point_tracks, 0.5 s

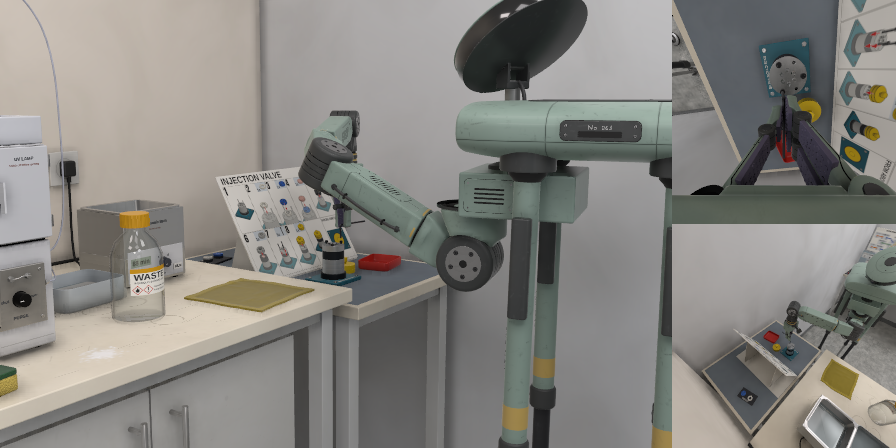R 23 -9 2028, 1 99 16, -71 -11 69, 3. Base. Camera 477, 0 -99 -16
0: (343.8, 172.8, 2.008)
1: (347.2, 220.0, 2.020)
2: (340.7, 219.1, 2.035)
base: (0.000, 0.000, 0.000)

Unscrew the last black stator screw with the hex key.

0: (344.3, 173.8, 1.982)
1: (343.1, 221.7, 1.993)
2: (345.8, 220.5, 2.012)
